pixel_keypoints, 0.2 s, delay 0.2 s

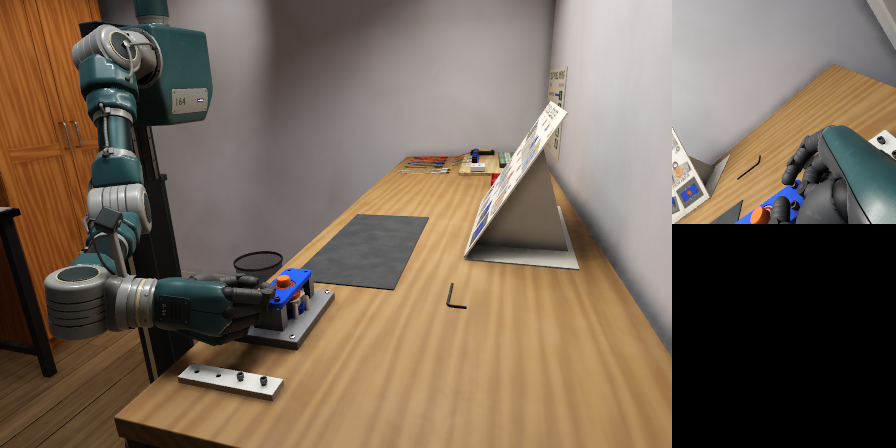R -95 83 581, 70 -7 71, 71 17 -69, 4, tips 18 33 106, 19 61 108, 7 43 73, -10 40 65, -21 40 58. Base. Camera 318, -6 -95 -30

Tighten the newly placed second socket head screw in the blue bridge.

R363561450420573488436578493t500499501i500500500m500500501r500500500l501500501 B500500500
